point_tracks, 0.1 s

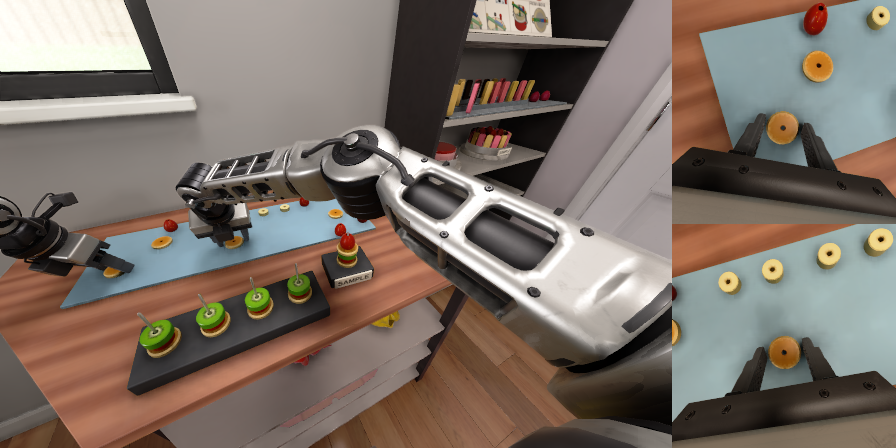R -258 37 562, -15 49 86, 93 -22 28, 50. L -484 91 487, 5 48 87, 99 7 -10, 50. Base. Camera 388, 0 -81 -59
0: (217.6, 212.3, 0.459)
1: (217.0, 241.0, 0.552)
2: (246.8, 234.4, 0.572)
10: (47.9, 242.5, 0.382)
11: (127.2, 266.3, 0.484)
12: (98.5, 263.4, 0.491)
base: (0.000, 0.000, 0.000)

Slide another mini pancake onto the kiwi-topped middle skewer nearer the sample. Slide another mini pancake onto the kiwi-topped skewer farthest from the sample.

0: (217.7, 212.5, 0.459)
1: (217.1, 241.2, 0.552)
2: (246.8, 234.6, 0.572)
10: (47.8, 242.4, 0.382)
11: (127.1, 266.3, 0.484)
12: (98.4, 263.4, 0.491)
